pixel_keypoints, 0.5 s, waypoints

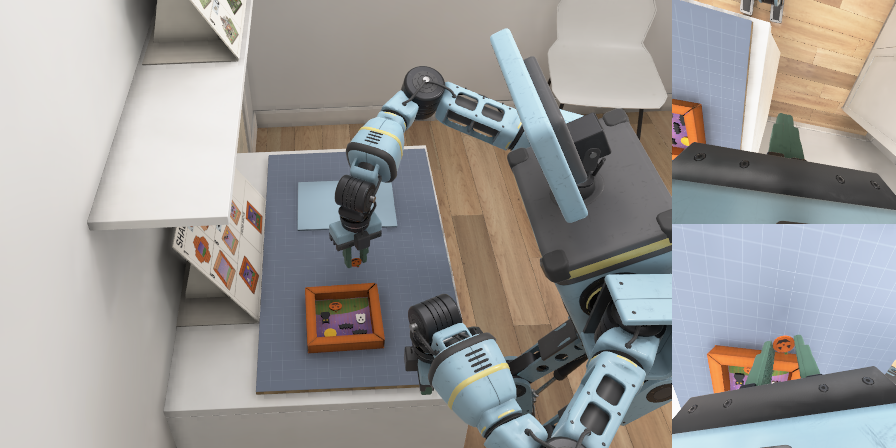R 47 83 1642, 2 71 70, 91 -31 28, 29. L 171 310 1318, 2 72 69, 4 69 -72, 0. Base. Camera 1279, -2 -72 -70

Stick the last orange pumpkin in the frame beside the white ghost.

R518542461509597466528595459 L593686500589748500588735500 B500500500
